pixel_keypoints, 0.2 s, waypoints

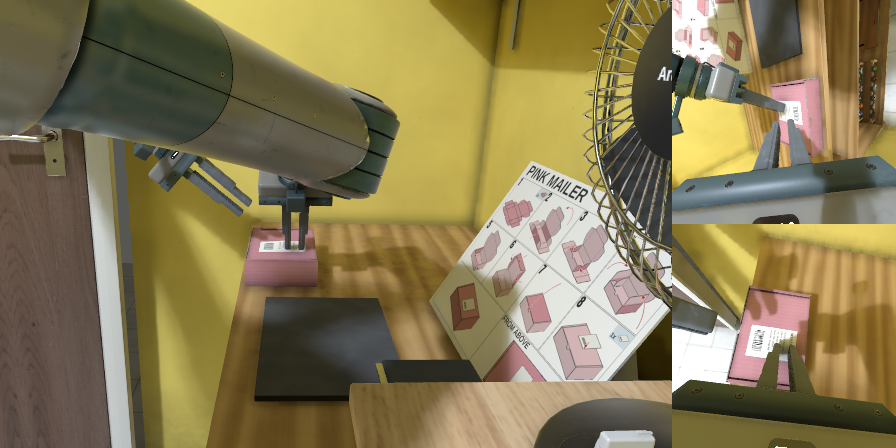R -80 34 1050, -7 70 71, 100 1 9, 15. L -182 -37 1036, 73 63 26, -68 72 17, 14. Base. Camera 416, 5 -95 -30

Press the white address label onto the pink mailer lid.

R460449505449517504467518504 L355409501399480501411460501 B500500500
